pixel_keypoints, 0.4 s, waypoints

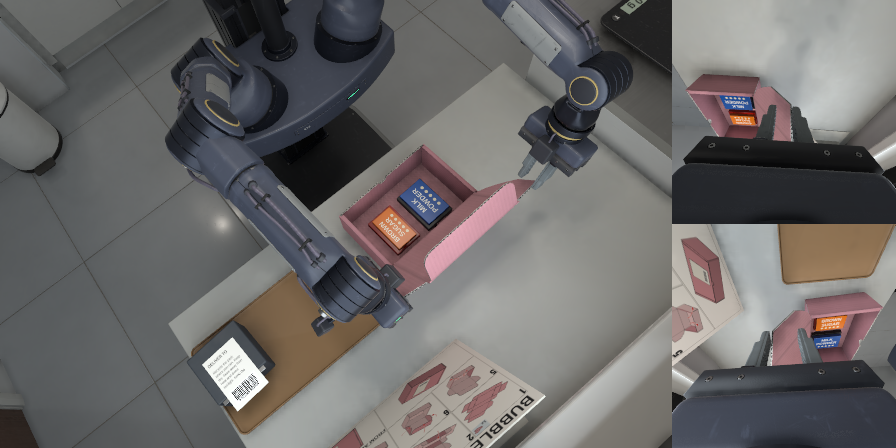R 97 118 883, 37 15 92, -62 -70 36, 39. L 352 -86 922, -11 53 84, 62 70 -36, 22. Base. Camera 1051, -14 -36 -92

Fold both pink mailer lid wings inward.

R512557505539571512532559497 L702322507677400511669389502 B500500500
